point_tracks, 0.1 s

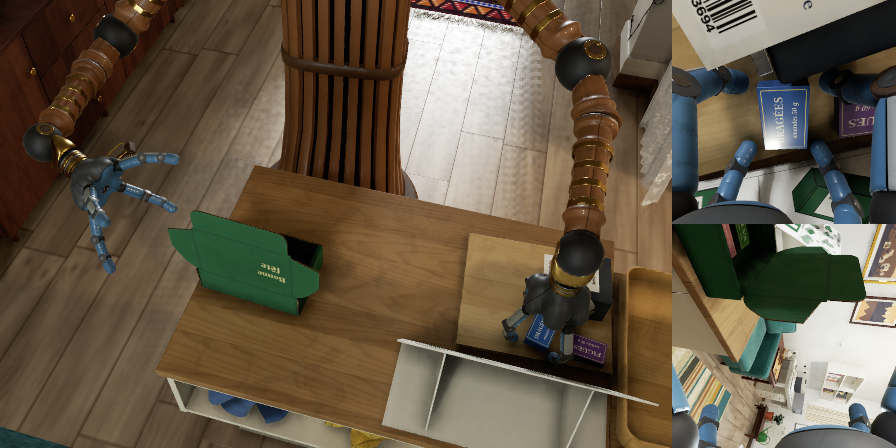R -393 -12 1400, 81 57 -13, -24 11 -97, 195, tips 0 -137 159, 138 0 162, 0 137 162, -138 0 161. L 431 220 1411, 1 60 80, 98 -18 12, 102, tips 0 61 179, 60 0 178, 0 -61 179, -61 0 179. Base. Camera 2119, 1 -62 -78
0: (101.1, 184.5, 1.415)
1: (169.8, 212.3, 1.504)
2: (116.8, 222.9, 1.296)
3: (0.000, -0.137, 0.159)
4: (0.138, 0.000, 0.162)
5: (0.000, 0.137, 0.162)
6: (-0.138, 0.000, 0.161)
10: (555.6, 299.4, 1.315)
11: (568.7, 322.6, 1.418)
12: (513.7, 334.4, 1.404)
13: (0.000, 0.061, 0.179)
14: (0.060, 0.000, 0.178)
15: (0.000, -0.061, 0.179)
16: (-0.061, 0.000, 0.179)
base: (0.000, 0.000, 0.000)

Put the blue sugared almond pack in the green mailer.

0: (101.1, 184.5, 1.415)
1: (169.8, 212.3, 1.504)
2: (116.9, 222.9, 1.296)
5: (0.000, 0.138, 0.161)
6: (-0.138, 0.000, 0.162)
10: (555.3, 299.6, 1.315)
11: (564.6, 323.5, 1.418)
12: (517.6, 333.7, 1.405)
13: (0.000, 0.050, 0.179)
14: (0.051, 0.000, 0.179)
15: (0.000, -0.051, 0.179)
16: (-0.050, 0.000, 0.179)
